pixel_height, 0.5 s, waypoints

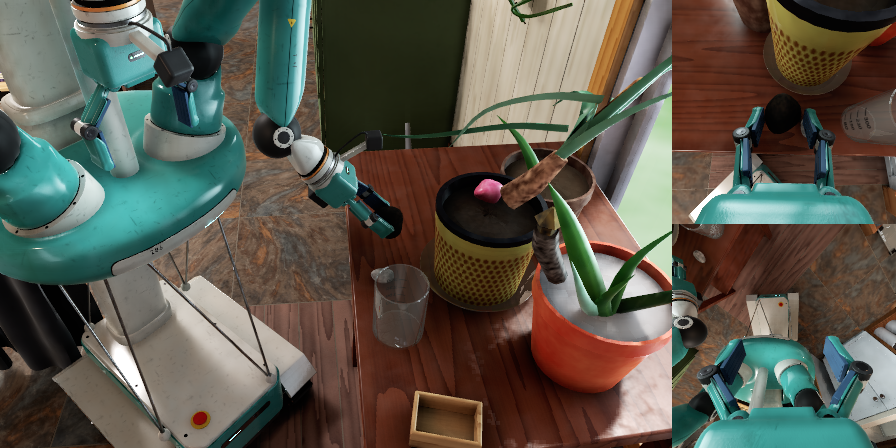R -210 336 508, 0 100 0, -66 0 -75, 96. L 67 614 698, 69 72 1, 4 -2 -100, 50. Camera 711, -1 67 74, 100 2 0

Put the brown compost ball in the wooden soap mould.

R148143375 L405232176495509498490
